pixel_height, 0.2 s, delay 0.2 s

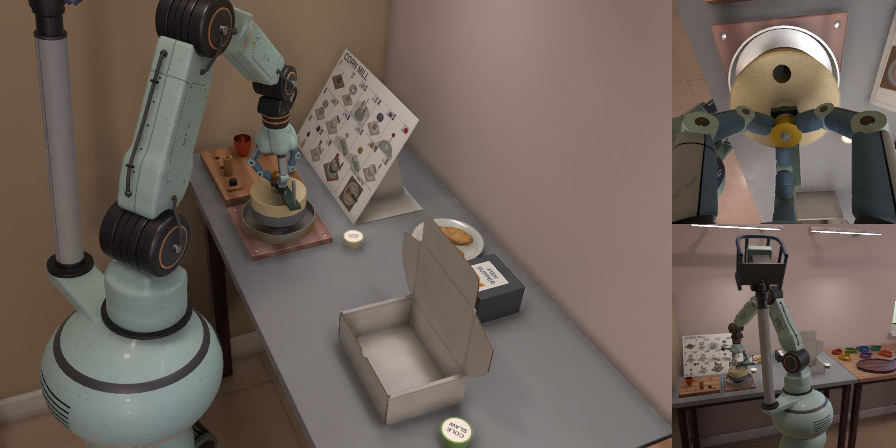R -102 942 1413, 1 100 0, 98 -1 -20, 21, tips 0 -18 131, 18 9 131, -15 9 131. Base. Camera 1082, 2 60 80, 100 -3 0

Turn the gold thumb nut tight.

R277178140501563500485t500516489i476487480m521488482 B500500500
